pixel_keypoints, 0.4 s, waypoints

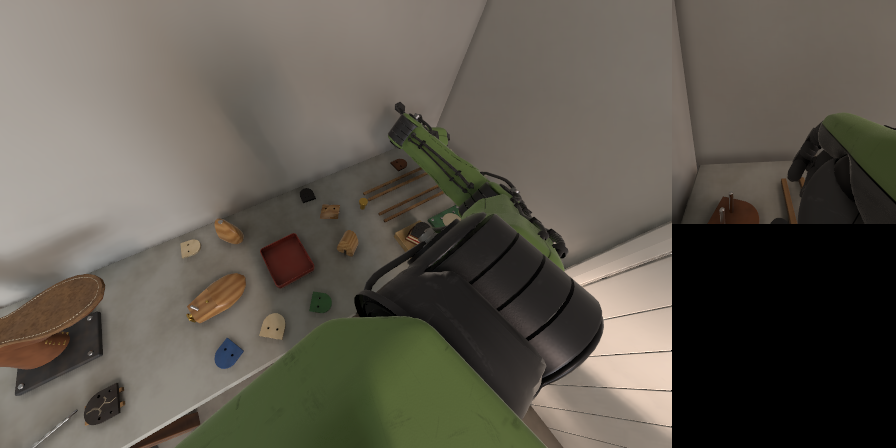R 297 -258 807, 10 2 99, 99 -12 -10, 23, tips 17 20 106, 17 73 108, 6 44 74, -10 40 66. Base. Camera 637, 0 -52 -86

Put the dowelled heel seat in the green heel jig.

R602346558580371547594368553t500500500i500500500m500500500r500500499 B500500500
